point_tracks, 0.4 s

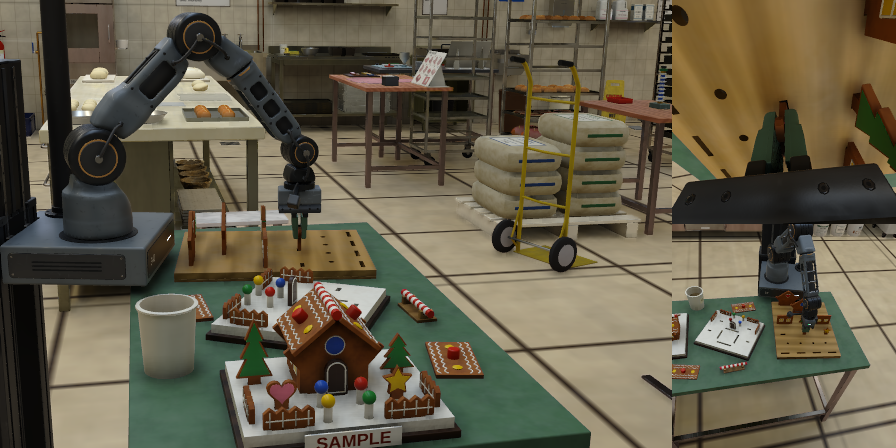R -84 18 1949, -1 97 25, -99 2 -11, 7. Base. Camera 559, 1 -97 -25
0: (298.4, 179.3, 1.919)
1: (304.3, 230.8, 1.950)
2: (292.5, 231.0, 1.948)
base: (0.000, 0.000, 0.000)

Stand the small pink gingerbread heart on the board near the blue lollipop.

0: (297.1, 164.1, 1.851)
1: (303.0, 217.8, 1.881)
2: (291.8, 217.9, 1.881)
